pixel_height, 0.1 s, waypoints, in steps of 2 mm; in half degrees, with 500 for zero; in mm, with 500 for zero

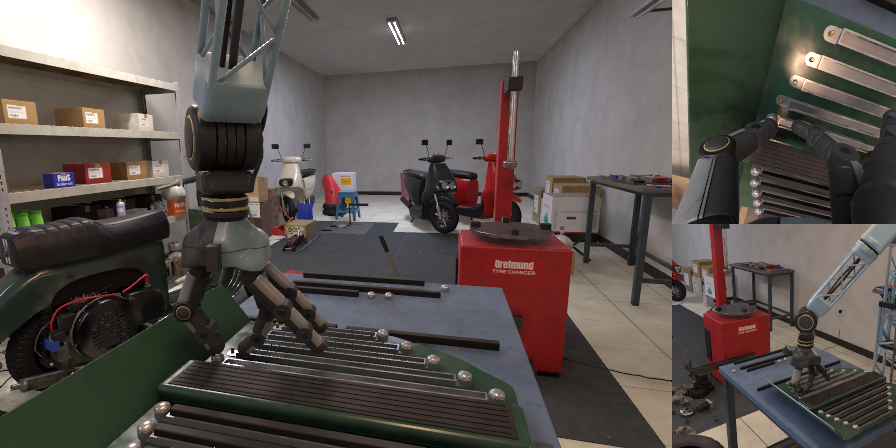R -154 261 525, -3 100 0, 100 3 -1, 17, tips 0 -20 174, 30 124 157, 0 20 178, -30 125 157. Camera 1142, 0 18 98, 100 2 0

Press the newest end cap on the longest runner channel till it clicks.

R230340440500500496508t500492505i500500500m500500500r500500500
